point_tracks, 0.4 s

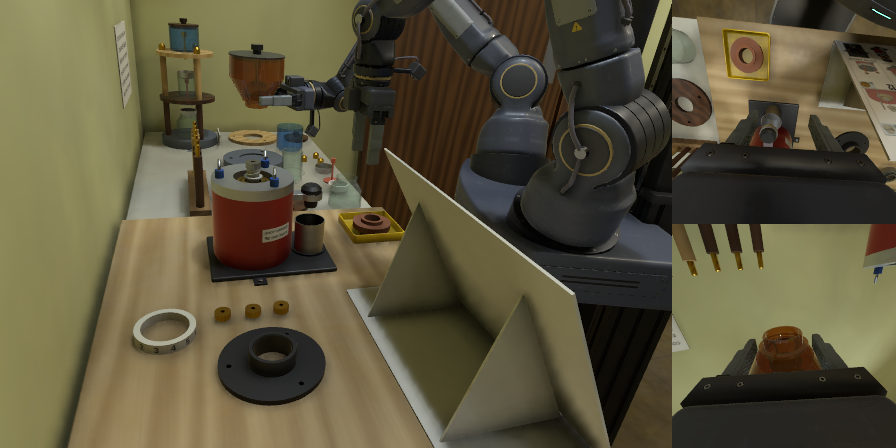R -179 -286 1071, -85 17 -51, 53 40 -75, 79. L 53 -136 880, -8 90 43, 29 43 -85, 72. Base. Camera 470, 7 -90 -42
0: (302.4, 94.5, 1.132)
1: (246.9, 91.9, 1.108)
2: (264.6, 100.5, 1.034)
10: (370.8, 83.3, 0.828)
11: (372.7, 157.6, 0.841)
12: (355.7, 142.5, 0.920)
base: (0.000, 0.000, 0.000)

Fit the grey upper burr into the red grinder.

0: (302.4, 94.4, 1.131)
1: (247.1, 91.8, 1.107)
2: (264.4, 100.2, 1.034)
10: (362.8, 44.1, 0.731)
11: (365.3, 128.8, 0.742)
12: (346.9, 115.0, 0.821)
